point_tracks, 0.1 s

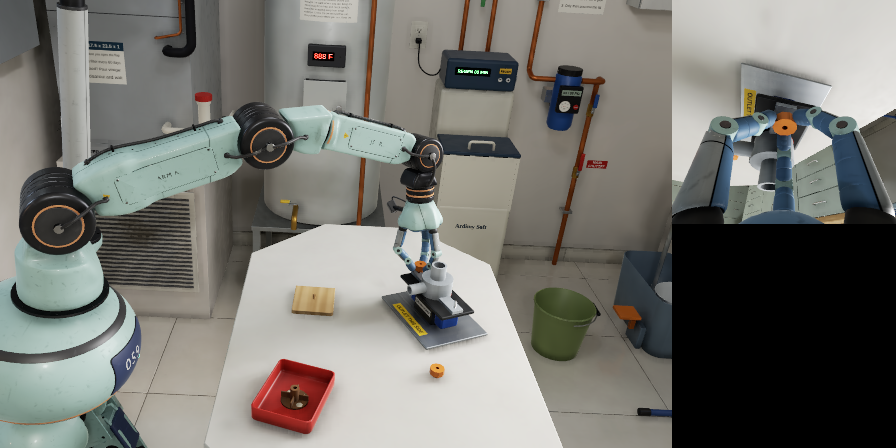R 186 89 1419, 5 95 32, 99 -8 11, 21, tips 0 -18 145, 17 10 145, -16 9 147. Base. Camera 807, 5 -89 -45
0: (419.2, 211.7, 1.380)
1: (410.2, 264.4, 1.417)
2: (428.5, 262.6, 1.421)
3: (0.000, -0.018, 0.145)
4: (0.017, 0.010, 0.145)
5: (-0.016, 0.009, 0.147)
base: (0.000, 0.000, 0.000)

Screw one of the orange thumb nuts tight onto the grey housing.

0: (419.1, 211.2, 1.381)
1: (413.9, 262.4, 1.425)
2: (425.6, 263.4, 1.416)
3: (0.000, -0.008, 0.142)
4: (0.005, 0.003, 0.139)
5: (-0.002, 0.003, 0.139)
